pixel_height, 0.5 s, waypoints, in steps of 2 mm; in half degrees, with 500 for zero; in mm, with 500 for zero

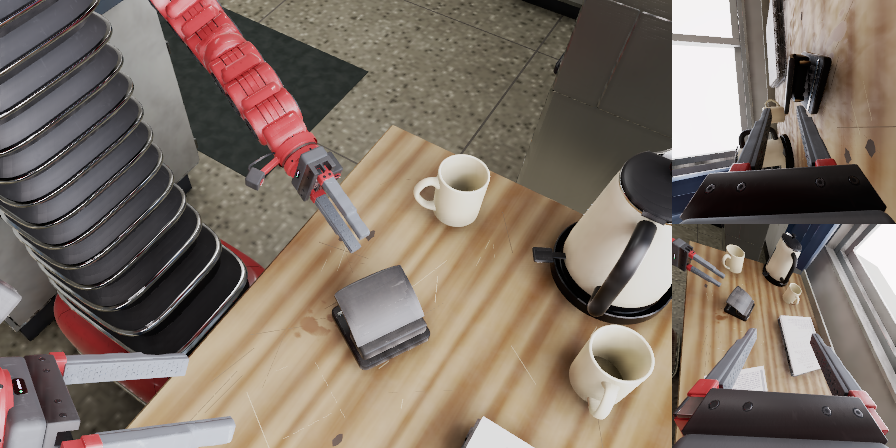R -118 467 166, 77 57 29, 57 -39 -72, 80. L 21 725 493, 54 25 -80, -25 96 13, 36. Camera 1617, -1 81 58, 100 1 0

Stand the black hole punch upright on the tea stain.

R192395575500500500500 L349244441508519488500
